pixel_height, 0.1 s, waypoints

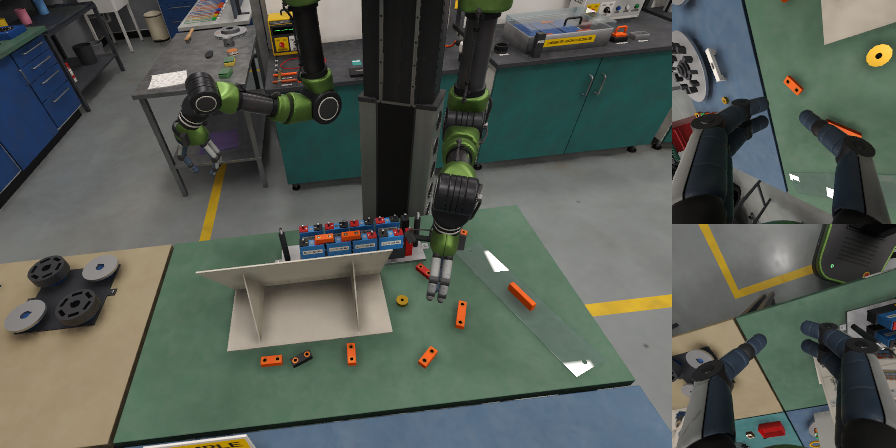R -423 595 891, 0 100 0, 99 0 -11, 38, tips 0 -28 146, 12 26 147, -12 26 146. L 170 689 499, -17 84 -51, 20 53 82, 33, tips 0 26 145, 12 -25 146, -12 -24 146. Base. Camera 859, -5 69 73, 100 7 0

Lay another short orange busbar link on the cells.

R204167265500500500499t500500500i500500500m500500500 L434308151515464516499t500499499i500500500m500500499 B500500500
